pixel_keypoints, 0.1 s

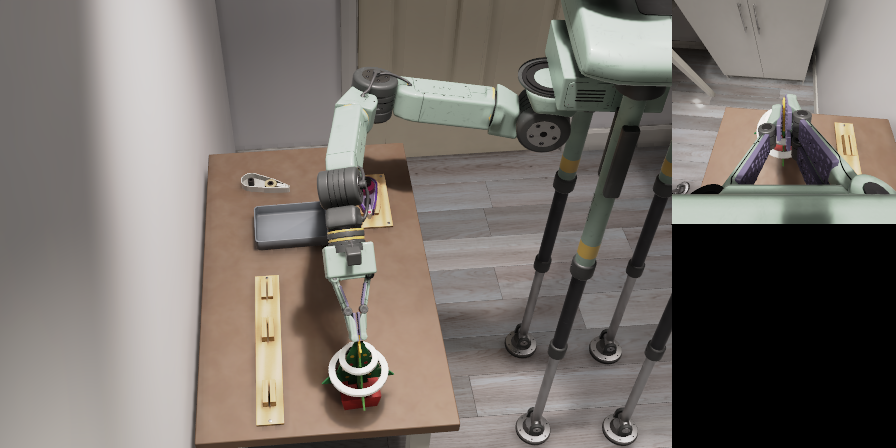R 37 182 1393, 12 99 -7, -99 11 -10, 2. Base. Camera 2108, -2 -70 -72

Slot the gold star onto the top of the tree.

R512554500531656501509661500
